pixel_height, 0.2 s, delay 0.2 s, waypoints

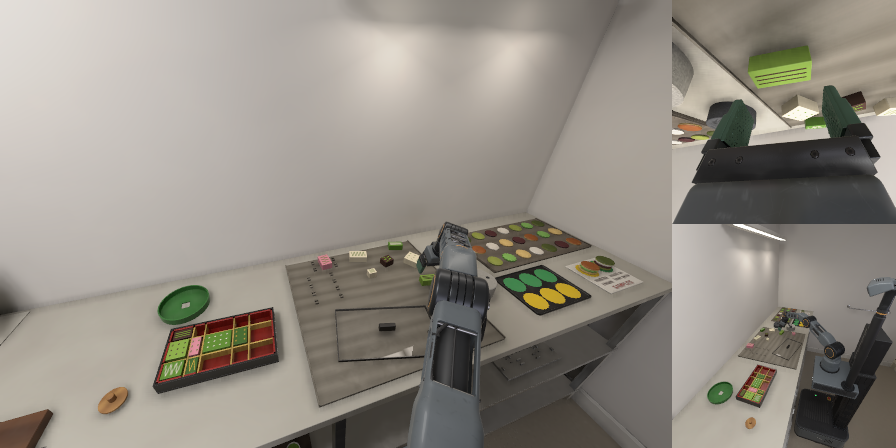R 355 611 716, -4 95 32, -99 0 -12, 86. Base. Head -18 31. Camera 691, 0 51 86, 100 0 0

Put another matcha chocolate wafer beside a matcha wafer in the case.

R430273049483500498496 B500500500
